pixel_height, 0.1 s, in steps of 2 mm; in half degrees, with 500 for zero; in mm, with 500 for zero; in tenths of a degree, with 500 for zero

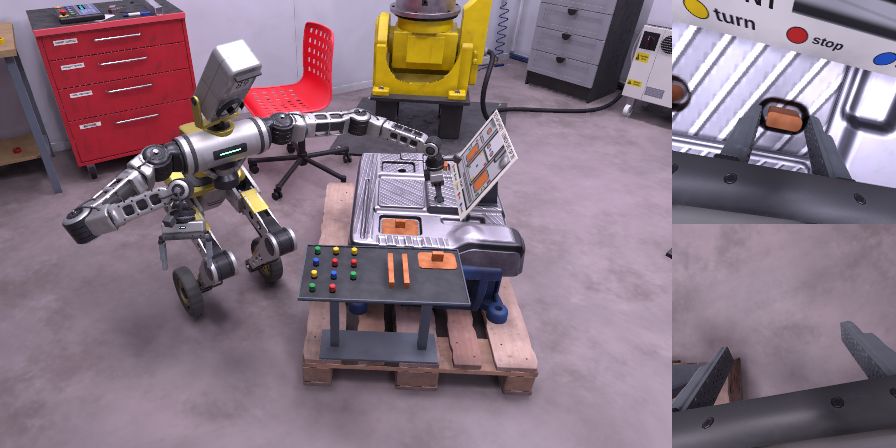R -417 892 1093, 4 89 -45, -100 0 -9, 110. L 391 1022 1666, 21 98 -2, -9 0 -100, 45. Base. Camera 1505, 0 57 82, 100 1 0

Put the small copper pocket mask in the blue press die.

R186263307 L438194242 B500500500
